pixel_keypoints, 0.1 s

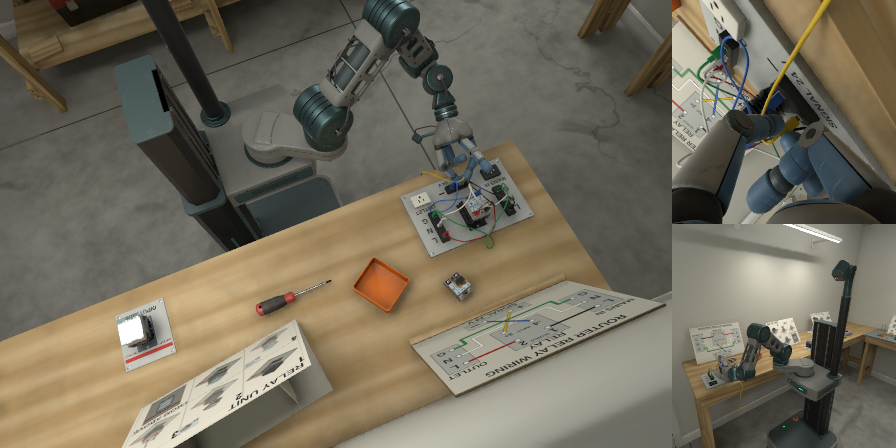R 338 -124 1200, 29 95 12, 93 -31 19, 1, tips 0 -12 159, -24 0 99, 0 8 154, -127 0 135. Base. Camera 1996, -7 -38 -92

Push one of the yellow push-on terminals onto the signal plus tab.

R614366505623433507627430506t500514493i500500500m500492495r499500499 B500500500
